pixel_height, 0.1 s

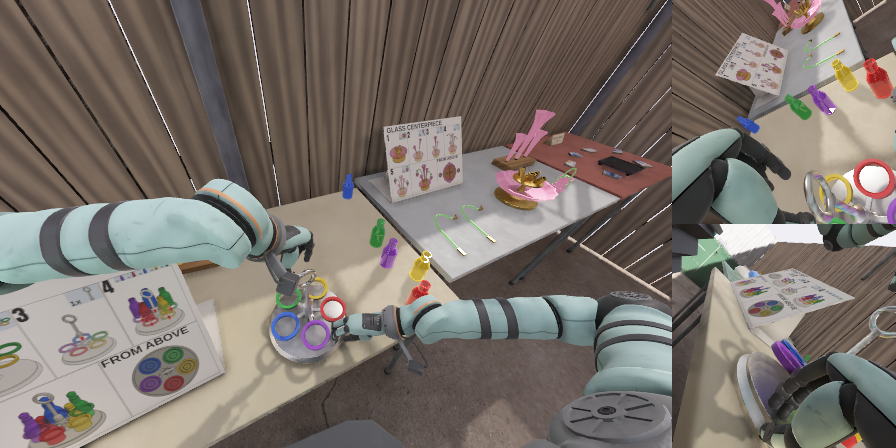R 39 546 203, -44 89 6, -89 -45 10, 12, tips 13 27 104, 20 52 105, 5 52 106. L -52 338 247, 0 100 0, -47 0 -88, 23, tips 13 -15 104, 13 -64 106, 6 -36 63. Base. Head -18 35. Camera 571, 3 68 73, 100 -5 0

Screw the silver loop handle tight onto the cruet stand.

R342332041500500499499t500499500i500500500m500499501 L278264242500500500499t501500500i500501499m500500500 B500500500
